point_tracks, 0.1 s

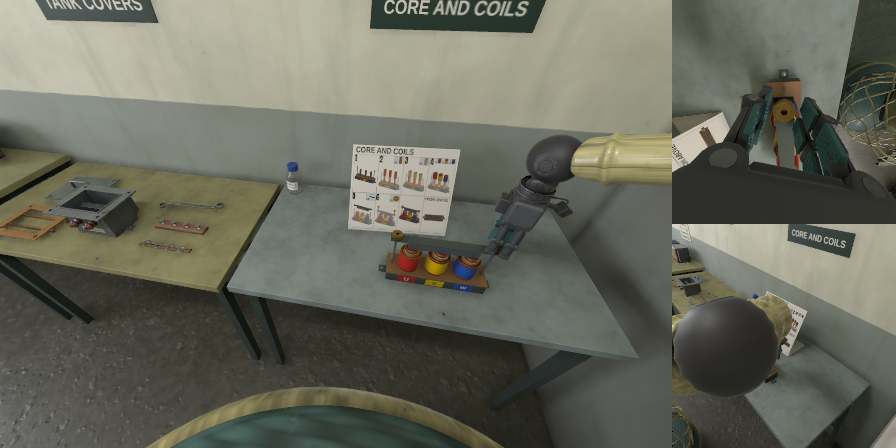R 402 48 648, -1 73 69, -51 59 -63, 38. Base. Camera 644, 0 -73 -68
0: (523.9, 204.8, 0.565)
1: (500.5, 235.4, 0.666)
2: (497.8, 250.5, 0.629)
base: (0.000, 0.000, 0.000)

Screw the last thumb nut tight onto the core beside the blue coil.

0: (524.0, 205.1, 0.564)
1: (494.8, 234.3, 0.668)
2: (504.0, 252.0, 0.626)
